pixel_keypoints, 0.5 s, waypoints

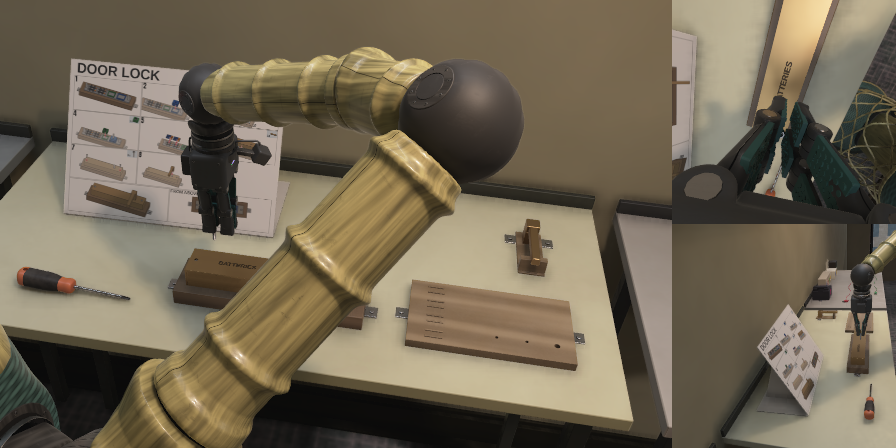R -189 -5 1199, -3 79 61, -15 60 -78, 8. Base. Camera 910, 5 -79 -62

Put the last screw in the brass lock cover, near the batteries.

R361433529368515525364526530 B500500500
